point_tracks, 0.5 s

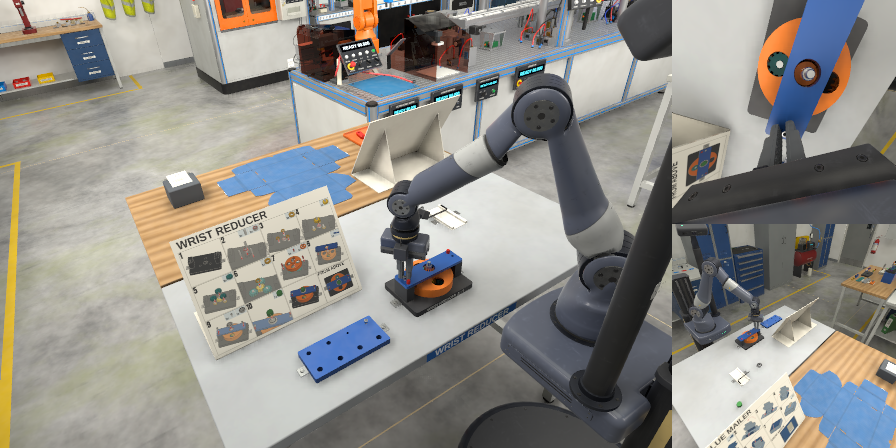R 177 127 1126, 9 82 56, 91 15 -37, 9. Base. Camera 834, -8 -83 -56
0: (403.9, 234.7, 1.058)
1: (398.6, 271.5, 1.131)
2: (409.5, 273.7, 1.120)
base: (0.000, 0.000, 0.000)

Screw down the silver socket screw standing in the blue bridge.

0: (402.0, 235.5, 1.060)
1: (394.8, 276.2, 1.120)
2: (409.3, 270.3, 1.134)
